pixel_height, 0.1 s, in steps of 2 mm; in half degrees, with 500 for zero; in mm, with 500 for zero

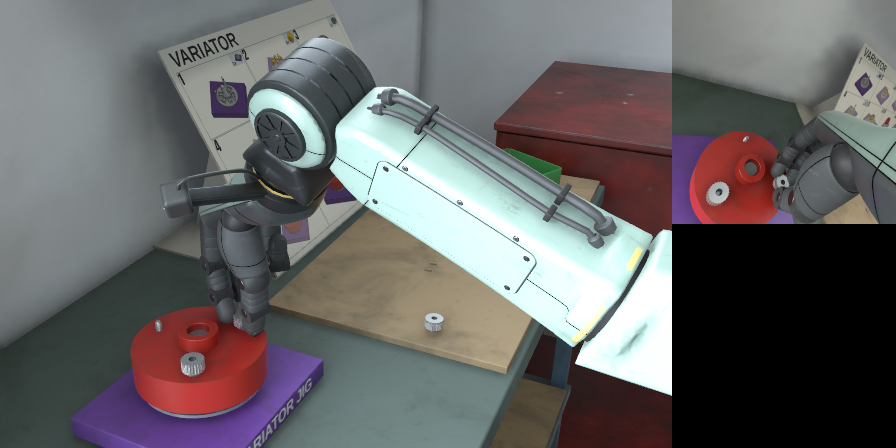R -86 387 620, 0 100 0, -42 0 91, 9, tips 15 43 148, 31 70 149, 7 73 150, -13 49 74. Camera 1278, 0 43 90, 100 0 0

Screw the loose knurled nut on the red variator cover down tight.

R242311445500536500491t508517495i499495498m500490496r500500498
